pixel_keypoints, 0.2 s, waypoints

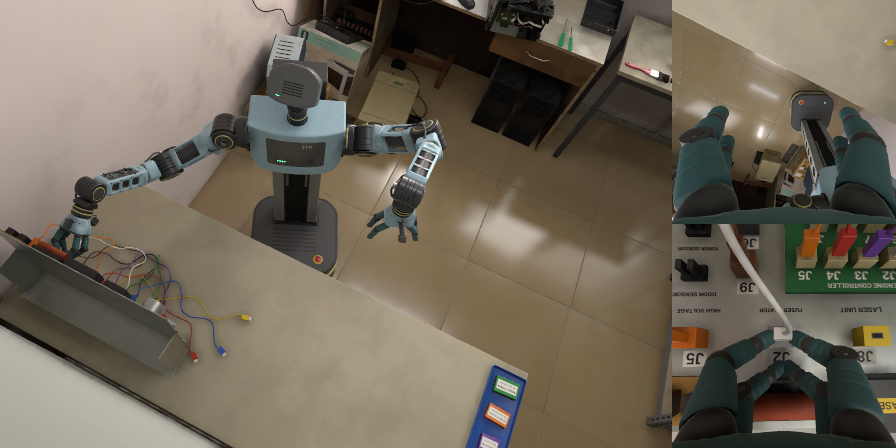R -839 97 1532, -40 91 8, 91 40 -13, 10, tips 20 -15 129, 19 12 130, -19 4 130, -19 -4 129. L 166 20 1438, -9 46 89, -100 -5 -7, 112, tips 19 66 131, 19 -66 131, -19 -66 131, -19 66 131. Base. Camera 1730, 8 -46 -89

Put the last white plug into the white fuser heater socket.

R243494500226546499232549500t499534477i500452450m500456450r500544451 L564480500533507500578511500
